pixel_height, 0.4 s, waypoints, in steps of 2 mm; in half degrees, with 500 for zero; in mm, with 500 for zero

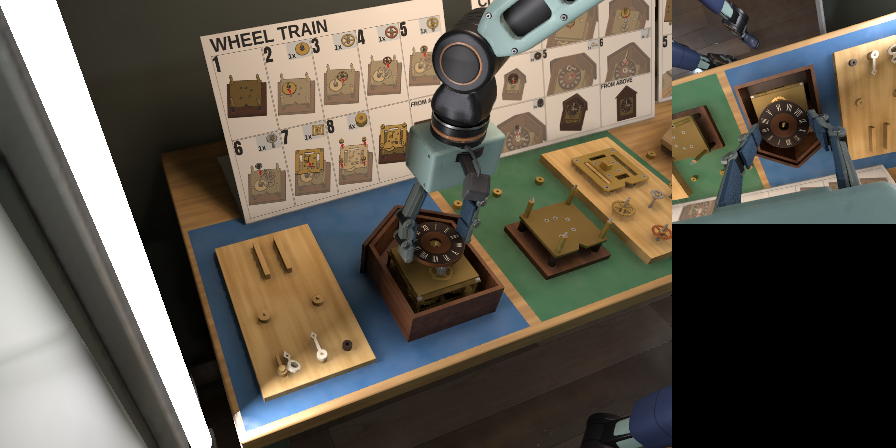R 148 544 507, 1 100 0, -93 1 -38, 78. Camera 1511, 1 72 70, 100 -2 0

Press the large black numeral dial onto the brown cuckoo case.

R434242478500500500490
